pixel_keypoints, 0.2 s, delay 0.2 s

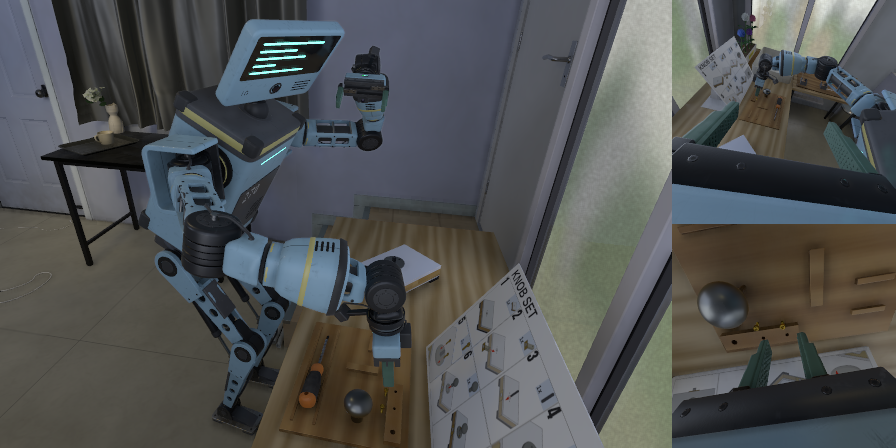R 103 291 769, 10 88 46, 11 -47 88, 34. L 66 -320 1043, -14 76 -64, -99 -11 9, 110. Base. Camera 692, 3 -88 -47

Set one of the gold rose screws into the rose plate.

R547667519549746527549722509 L528286500 B500500500
